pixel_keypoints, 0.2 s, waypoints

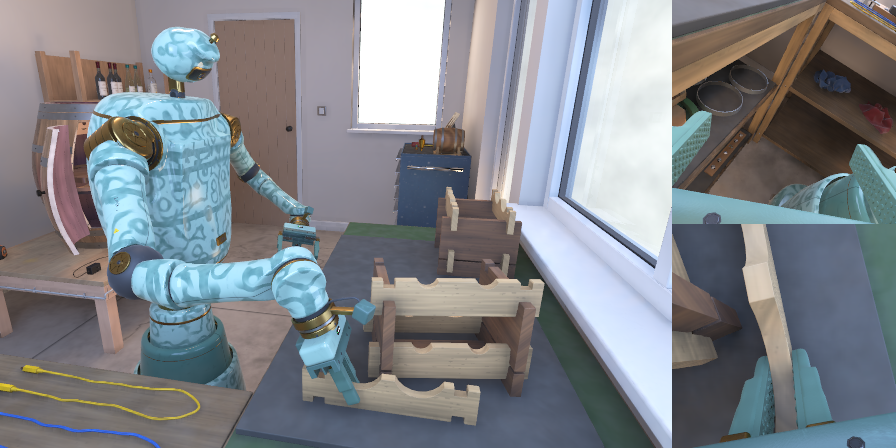R 26 265 654, 41 89 20, -19 29 -94, 15. L -124 95 1351, 4 62 -78, -97 -16 -18, 110. Base. Camera 487, 1 -95 -30

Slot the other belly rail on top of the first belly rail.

R484651501516740491514753511 L462507500 B500500500
